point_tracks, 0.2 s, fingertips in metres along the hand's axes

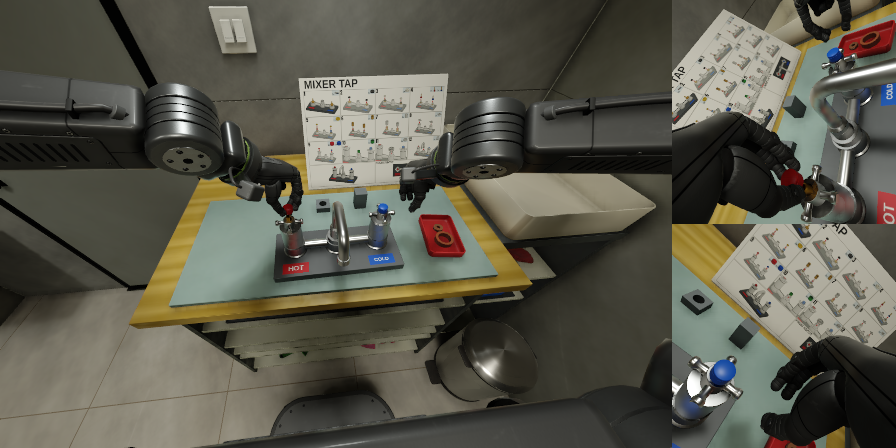R 147 -45 446, 0 67 74, -9 -74 67, 20, tips 13 23 105, 20 56 105, 5 56 105, -8 34 55, -18 33 50. L -89 -31 413, 0 66 75, -60 60 -53, 11, tips 13 -27 105, 21 -49 106, 5 -51 106, -8 -34 48, -18 -35 43. Base. Head -6 48. Camera 444, 0 -67 -74
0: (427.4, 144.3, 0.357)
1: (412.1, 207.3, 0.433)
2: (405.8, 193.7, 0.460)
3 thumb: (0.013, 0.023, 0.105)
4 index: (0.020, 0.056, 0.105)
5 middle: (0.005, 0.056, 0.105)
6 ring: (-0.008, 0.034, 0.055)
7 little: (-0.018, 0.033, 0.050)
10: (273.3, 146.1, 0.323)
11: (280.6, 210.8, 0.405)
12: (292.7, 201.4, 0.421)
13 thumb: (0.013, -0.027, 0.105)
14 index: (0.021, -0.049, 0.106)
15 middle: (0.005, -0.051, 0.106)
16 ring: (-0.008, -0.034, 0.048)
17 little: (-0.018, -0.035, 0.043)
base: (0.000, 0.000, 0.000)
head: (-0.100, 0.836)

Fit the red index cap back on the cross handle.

0: (427.3, 144.3, 0.357)
1: (412.1, 207.3, 0.433)
2: (405.8, 193.7, 0.460)
5 middle: (0.006, 0.056, 0.105)
6 ring: (-0.008, 0.034, 0.056)
10: (274.0, 149.6, 0.326)
11: (283.2, 211.7, 0.410)
12: (291.1, 205.7, 0.420)
13 thumb: (0.014, -0.039, 0.101)
14 index: (0.019, -0.044, 0.104)
15 middle: (0.005, -0.044, 0.103)
16 ring: (-0.009, -0.035, 0.047)
17 little: (-0.018, -0.035, 0.042)
